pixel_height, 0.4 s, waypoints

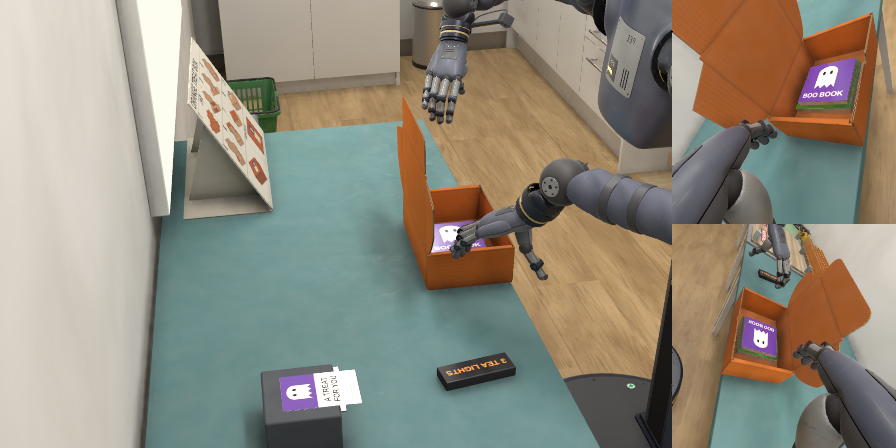R 215 749 1765, 0 100 0, -31 0 -95, 96, tips 15 -33 110, 21 125 111, 4 126 112, -12 126 108, -29 121 88. L 249 847 1314, 0 100 0, 78 0 -62, 96, tips 16 27 114, 21 -121 115, 4 -121 116, -13 -122 112, -29 -118 91. Base. Camera 952, -2 50 87, 100 4 0

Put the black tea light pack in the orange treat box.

R453108202t500500500i500501499m500500500r500500500l500500500 L502282093500448500500t500500500i500500500m500500500r500501500l500500500 B500500500
